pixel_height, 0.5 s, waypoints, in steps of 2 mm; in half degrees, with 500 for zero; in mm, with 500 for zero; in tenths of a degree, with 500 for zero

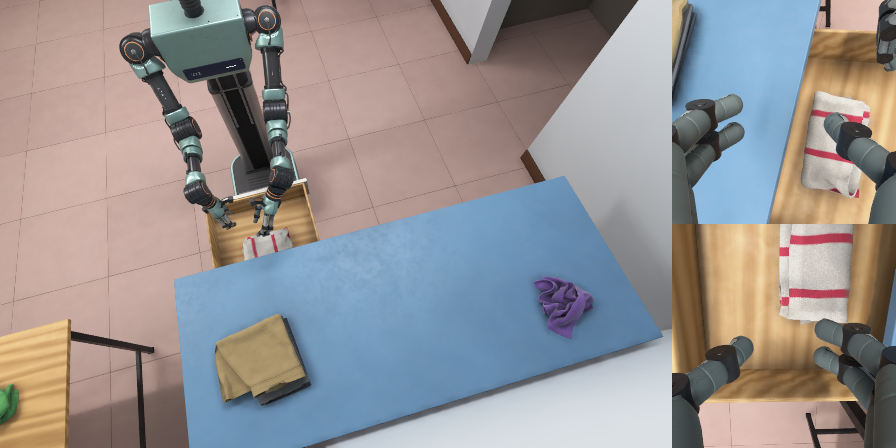R -496 1396 650, 22 98 0, 34 -7 -94, 45, tips 0 -32 146, 12 30 146, -12 30 147. L -345 1306 571, -47 74 -48, -44 27 86, 60, tips 0 39 146, 12 -38 147, -12 -38 146. Base. Camera 2301, -3 91 40, 100 4 0

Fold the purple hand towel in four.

R229217452500500500500t500500500i500500501 L258226497500500500501t500500500i500500500m500500500 B542537518
